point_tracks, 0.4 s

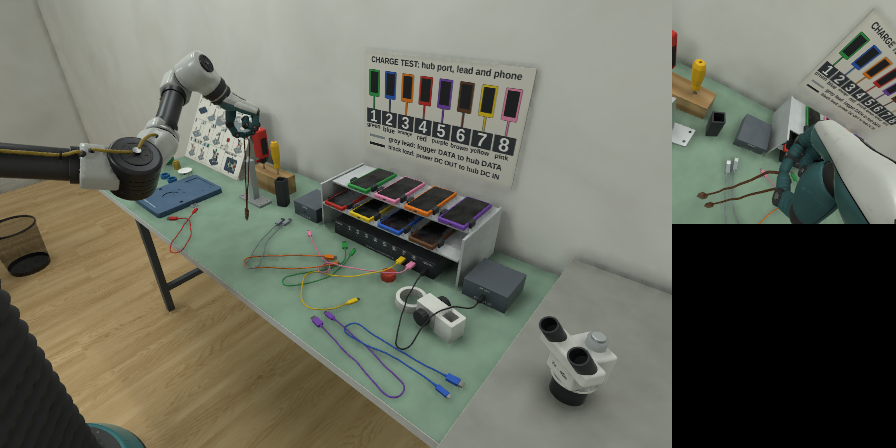R -247 -237 1114, 3 85 52, 84 -31 45, 0, tips 17 39 107, 19 51 108, 7 45 63, -10 43 56, -22 42 51. Base. Camera 1442, -4 -85 -52
0: (239.2, 93.6, 1.052)
1: (242.6, 138.5, 1.110)
2: (249.3, 137.0, 1.119)
3: (0.017, 0.039, 0.107)
4: (0.019, 0.051, 0.108)
5: (0.007, 0.045, 0.063)
6: (-0.010, 0.043, 0.056)
7: (-0.022, 0.042, 0.051)
base: (0.000, 0.000, 0.000)

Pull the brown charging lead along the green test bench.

0: (265.0, 97.3, 1.044)
1: (267.4, 142.3, 1.102)
2: (273.7, 140.6, 1.112)
3: (0.019, 0.050, 0.100)
4: (0.022, 0.040, 0.101)
7: (-0.021, 0.041, 0.051)
